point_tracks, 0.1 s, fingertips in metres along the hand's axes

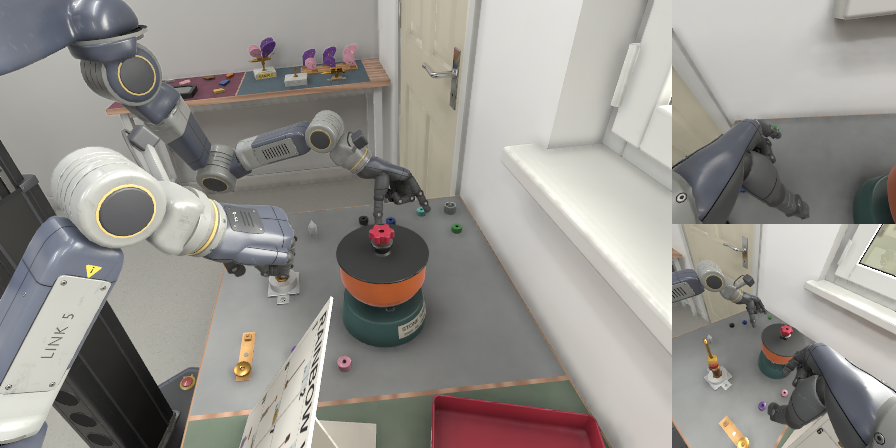R -97 48 533, -7 56 83, 92 -29 27, 29, tips 15 16 124, 15 77 125, 7 44 74, -10 40 66, -21 39 59. L 141 -19 850, 26 96 12, -92 29 -27, 72, tips 15 12 123, 15 -105 124, 6 -43 74, -10 -40 66, -21 -39 60. Base. Camera 585, -8 -81 -58
0: (252.0, 205.8, 0.434)
1: (243.1, 265.6, 0.526)
2: (279.3, 253.9, 0.540)
3 thumb: (0.015, 0.016, 0.124)
4 index: (0.015, 0.077, 0.125)
5 middle: (0.007, 0.044, 0.074)
6 ring: (-0.010, 0.040, 0.066)
7 little: (-0.021, 0.039, 0.059)
10: (387.6, 158.3, 0.835)
11: (382.4, 220.1, 0.838)
12: (420.4, 207.8, 0.863)
13 thumb: (0.015, 0.012, 0.123)
14 index: (0.015, -0.105, 0.124)
15 middle: (0.006, -0.043, 0.074)
16 ring: (-0.010, -0.040, 0.066)
17 little: (-0.021, -0.039, 0.060)
base: (0.000, 0.000, 0.000)

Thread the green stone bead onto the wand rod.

0: (252.2, 205.9, 0.434)
1: (243.4, 265.6, 0.526)
2: (279.2, 254.0, 0.540)
4 index: (0.015, 0.076, 0.125)
6 ring: (-0.010, 0.040, 0.065)
10: (390.0, 158.7, 0.839)
11: (387.4, 220.0, 0.841)
12: (422.1, 207.5, 0.868)
13 thumb: (0.015, 0.006, 0.125)
14 index: (0.015, -0.099, 0.126)
16 ring: (-0.010, -0.040, 0.065)
